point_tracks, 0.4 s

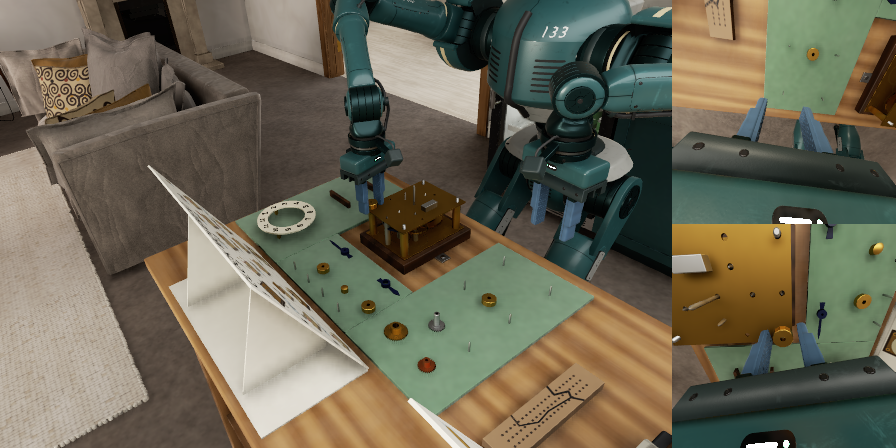R 72 -43 987, 10 83 55, -71 45 -54, 34. L 331 0 743, 10 82 56, -47 -46 75, 44. Base. Camera 621, -10 -82 -56
0: (366.5, 147.9, 0.921)
1: (379.2, 196.2, 1.002)
2: (361.3, 207.6, 0.973)
10: (564.2, 151.8, 0.676)
11: (534.9, 213.4, 0.767)
12: (569.0, 232.7, 0.719)
base: (0.000, 0.000, 0.000)

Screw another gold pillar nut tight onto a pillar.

0: (364.3, 131.1, 0.912)
1: (374.6, 180.1, 0.997)
2: (361.6, 192.9, 0.961)
10: (523.6, 181.9, 0.711)
11: (498.5, 238.2, 0.802)
12: (532.1, 256.3, 0.756)
